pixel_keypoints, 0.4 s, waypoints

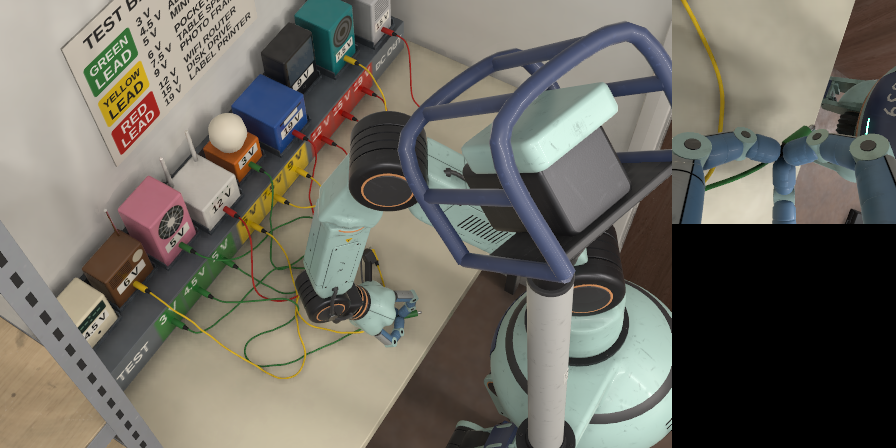R 121 169 1656, 57 23 79, 71 36 -61, 4, tips 0 -12 131, 7 4 130, -9 5 131. Base. Camera 1541, -7 -53 -84

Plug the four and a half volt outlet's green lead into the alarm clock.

R518626489549633490558638493t500501500i499499500m501499500 B500500500
